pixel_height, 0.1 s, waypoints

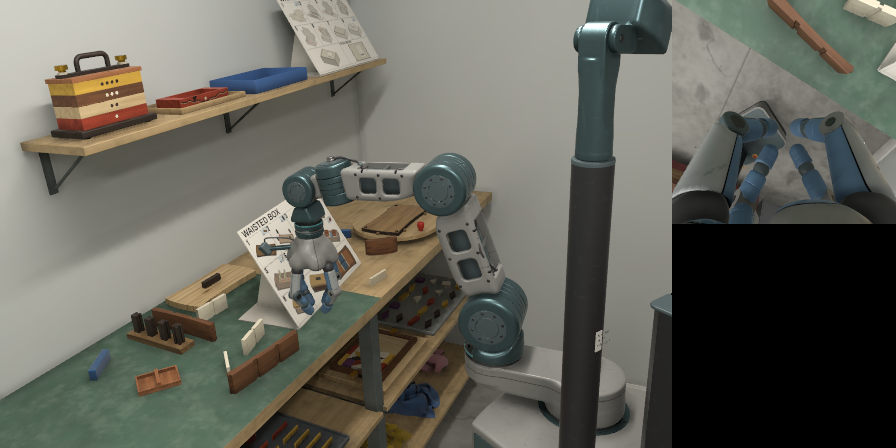R -96 620 1184, 0 100 0, 71 0 70, 28, tips 0 -24 158, 23 0 158, 0 23 158, -24 0 157. Base. Camera 817, -3 35 94, 100 9 0

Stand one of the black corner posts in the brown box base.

R317301198500500500499t500500500i500500500m500500500r500500501 B533497386
